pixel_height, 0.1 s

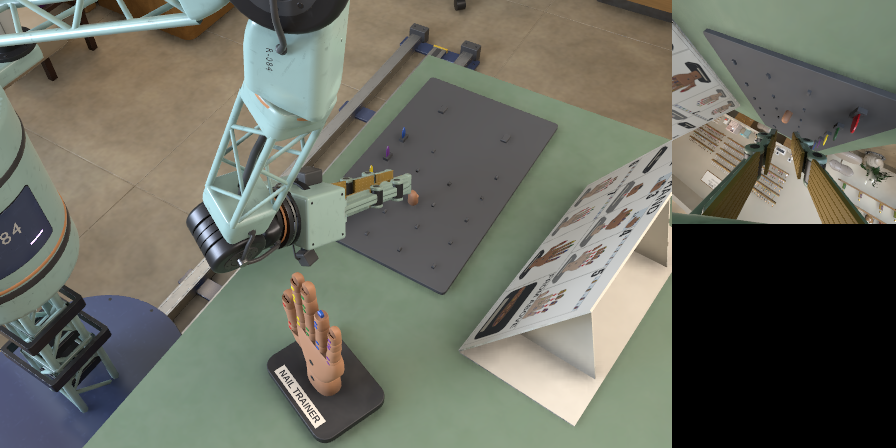R 52 891 805, 70 39 59, -71 36 61, 29. Base. Camera 968, -4 78 63, 100 5 0

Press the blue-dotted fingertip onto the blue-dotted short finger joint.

R390181079485489494500 B500500500
